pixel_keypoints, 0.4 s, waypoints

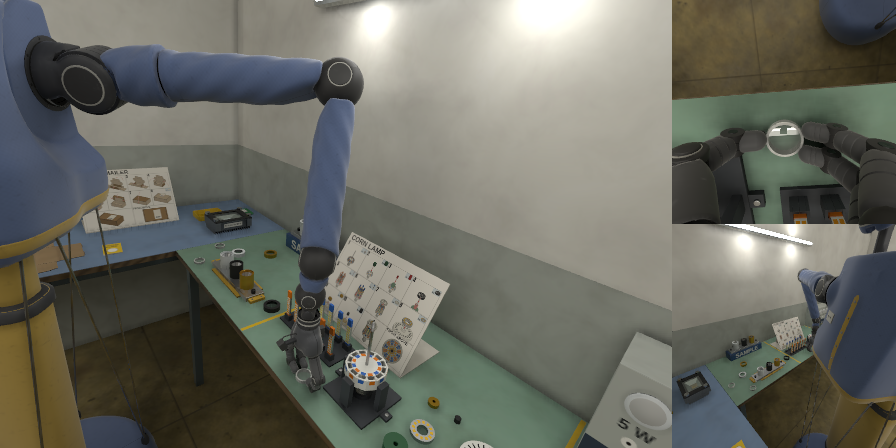R -87 419 923, -9 93 36, -53 -35 77, 38, tips 0 -32 159, 15 29 160, -15 28 160. Base. Camera 730, 10 -93 -36

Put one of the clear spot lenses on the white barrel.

R470671497471732504464716491t500503499i500497499m500497499 B500500500
